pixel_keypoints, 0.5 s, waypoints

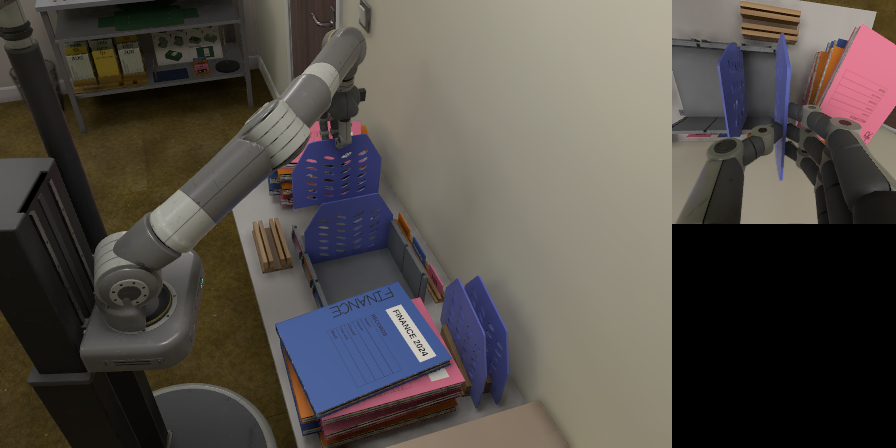R 5 -228 1509, -5 65 75, -30 -73 61, 0, tips 0 -13 175, 30 9 178, 0 9 178, -30 9 178. Base. Camera 1181, 1 -74 -67

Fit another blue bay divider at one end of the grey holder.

R502354531502407530500400529t500519491i500490496m500490496r500490496
